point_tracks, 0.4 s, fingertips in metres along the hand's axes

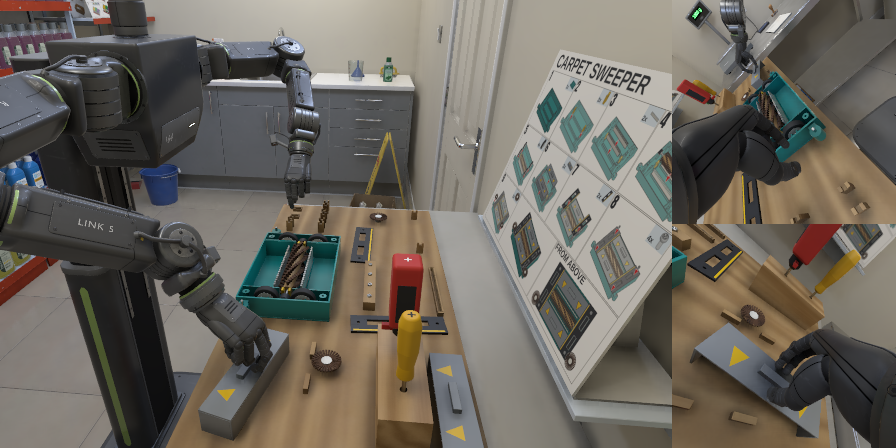R -136 206 666, -1 90 44, 94 16 -30, 24, tips 13 21 104, 20 57 106, 5 57 105, -8 34 56, -18 33 50. L -107 -56 1094, -2 90 44, 9 -44 89, 12, tips 13 -22 104, 13 -57 105, 5 -37 63, -8 -34 55, -18 -33 50. Base. Camera 548, 1 -90 -44
0: (239.1, 293.0, 0.614)
1: (233.0, 354.8, 0.673)
2: (258.4, 362.0, 0.660)
3 thumb: (0.013, 0.021, 0.104)
4 index: (0.020, 0.057, 0.106)
5 middle: (0.005, 0.057, 0.105)
6 ring: (-0.008, 0.034, 0.056)
7 little: (-0.018, 0.033, 0.050)
10: (290.9, 154.4, 1.041)
11: (293.4, 198.3, 1.108)
12: (291.1, 203.3, 1.080)
13 thumb: (0.013, -0.022, 0.104)
14 index: (0.013, -0.057, 0.105)
15 middle: (0.005, -0.037, 0.063)
16 ring: (-0.008, -0.034, 0.055)
17 little: (-0.018, -0.033, 0.050)
base: (0.000, 0.000, 0.000)

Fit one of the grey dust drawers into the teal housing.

0: (239.3, 296.5, 0.617)
1: (233.4, 357.7, 0.676)
2: (258.6, 364.9, 0.663)
4 index: (0.020, 0.058, 0.105)
7 little: (-0.017, 0.033, 0.050)
10: (290.8, 154.4, 1.041)
11: (293.2, 198.3, 1.108)
12: (291.0, 203.2, 1.080)
13 thumb: (0.013, -0.023, 0.104)
14 index: (0.012, -0.057, 0.105)
